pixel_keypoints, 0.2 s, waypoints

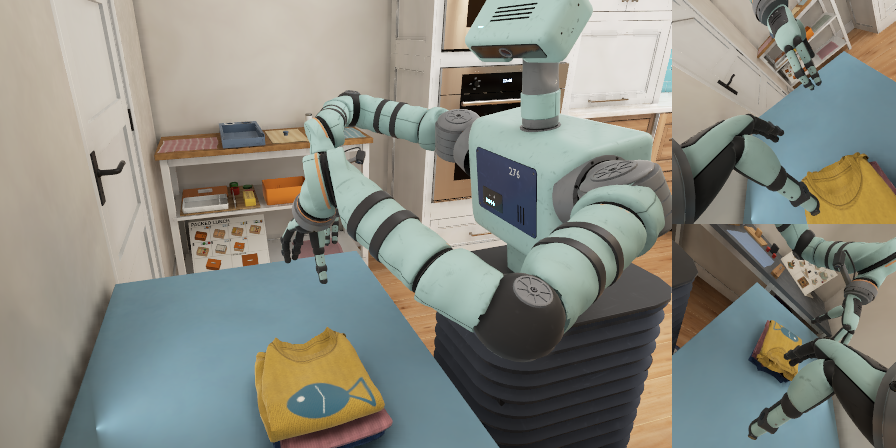R -8 10 933, 2 92 39, 0 39 -92, 81, tips 12 -11 103, 18 89 104, 3 90 106. L -49 71 765, 3 92 38, 57 30 -77, 81, tips 13 11 103, 18 -89 104, 3 -89 105. Base. Camera 588, -2 -92 -39

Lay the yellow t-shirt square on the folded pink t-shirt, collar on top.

R498417500498489500499517499t500500501i500500500m500501500 L471455499490575499459542499t500500500i500500500m500500500 B412500500
